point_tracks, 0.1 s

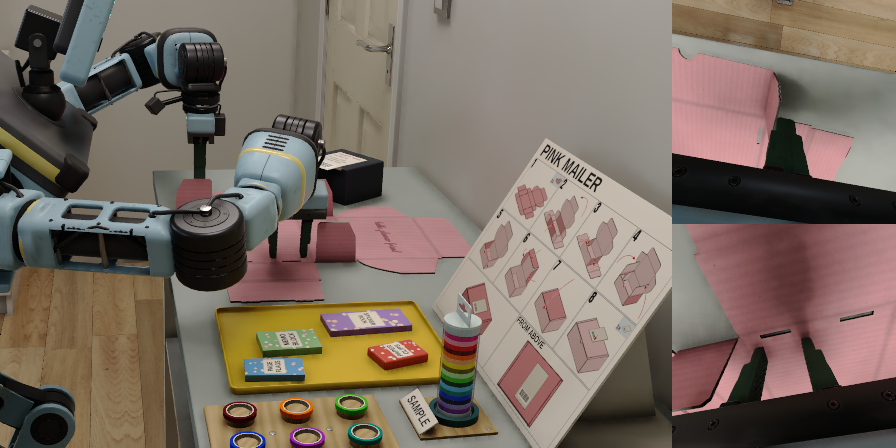R -80 42 1636, -8 83 54, -99 1 -17, 40. L -251 -92 1807, -6 94 34, -16 -34 93, 0. Base. Camera 599, 5 -94 -33
0: (291.5, 186.8, 1.571)
1: (305.0, 247.9, 1.641)
2: (269.4, 248.5, 1.631)
10: (199.3, 109.7, 1.766)
11: (198.5, 171.7, 1.816)
12: (198.8, 175.0, 1.797)
base: (0.000, 0.000, 0.000)

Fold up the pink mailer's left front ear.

0: (291.4, 193.6, 1.575)
1: (304.9, 254.6, 1.645)
2: (269.2, 255.1, 1.635)
10: (200.6, 114.1, 1.738)
11: (199.8, 177.2, 1.788)
12: (200.1, 180.4, 1.769)
